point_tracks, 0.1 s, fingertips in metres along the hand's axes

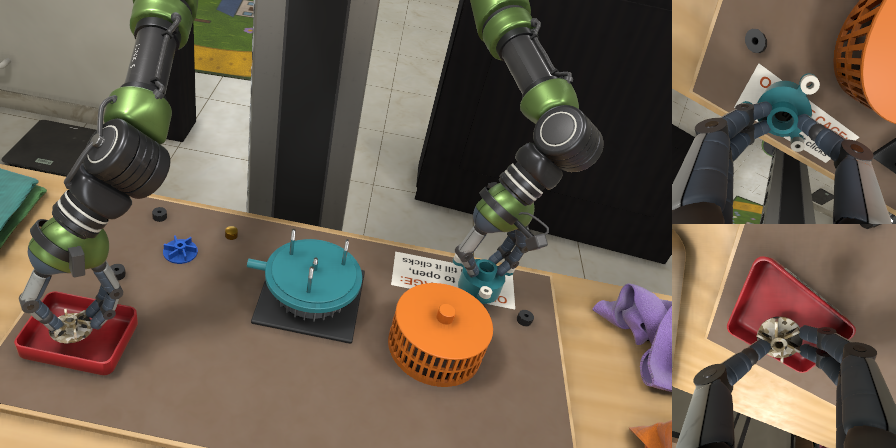R -341 122 833, -16 83 53, 84 -17 52, 31, tips 0 -23 145, 12 25 147, -12 24 147. L 234 64 995, -7 74 67, -93 19 -31, 26, tips 0 22 145, 12 -21 146, -12 -21 146. Base. Camera 740, 12 -75 -65
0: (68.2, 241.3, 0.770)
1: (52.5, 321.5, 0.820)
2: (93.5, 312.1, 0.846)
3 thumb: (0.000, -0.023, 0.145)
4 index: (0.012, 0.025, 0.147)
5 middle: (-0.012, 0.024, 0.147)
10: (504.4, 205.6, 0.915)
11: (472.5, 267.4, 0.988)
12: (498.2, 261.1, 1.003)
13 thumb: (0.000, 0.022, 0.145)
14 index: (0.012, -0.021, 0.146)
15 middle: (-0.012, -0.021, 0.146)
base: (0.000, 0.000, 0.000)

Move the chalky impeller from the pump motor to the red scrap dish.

0: (69.4, 252.8, 0.781)
1: (60.3, 330.0, 0.835)
2: (88.4, 323.3, 0.854)
3 thumb: (0.000, -0.019, 0.145)
4 index: (0.012, 0.022, 0.146)
5 middle: (-0.012, 0.019, 0.145)
10: (504.4, 205.8, 0.915)
11: (476.7, 266.5, 0.990)
12: (494.0, 262.3, 1.000)
13 thumb: (0.000, 0.014, 0.142)
14 index: (0.012, -0.014, 0.144)
15 middle: (-0.012, -0.015, 0.144)
